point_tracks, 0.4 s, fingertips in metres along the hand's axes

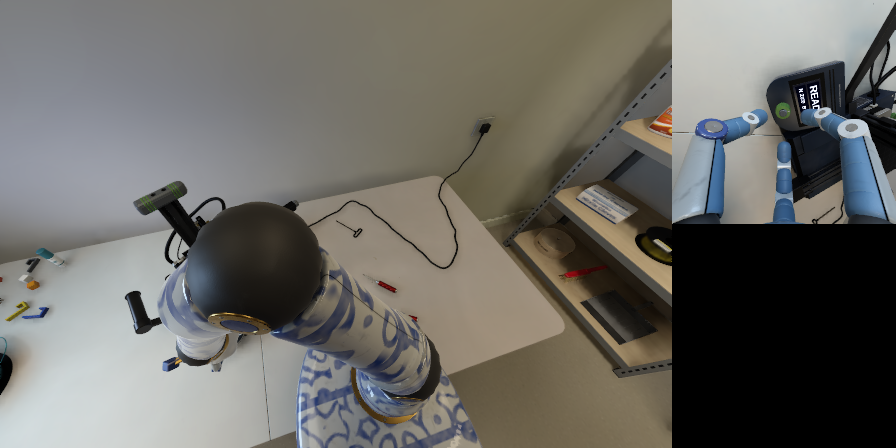R -287 299 636, -25 41 88, 1 -91 42, 44, tips 0 -30 147, 26 15 147, -26 15 147. Base. Camera 1529, 0 -63 -78
0: (215.0, 339.4, 0.531)
1: (220.8, 353.1, 0.623)
2: (225.7, 325.5, 0.650)
3 thumb: (0.000, -0.030, 0.147)
4 index: (0.026, 0.015, 0.147)
5 middle: (-0.026, 0.015, 0.147)
base: (0.000, 0.000, 0.000)

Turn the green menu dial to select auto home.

0: (219.2, 338.7, 0.554)
1: (224.2, 352.0, 0.646)
2: (228.8, 325.4, 0.673)
3 thumb: (0.000, -0.030, 0.146)
4 index: (0.027, 0.015, 0.147)
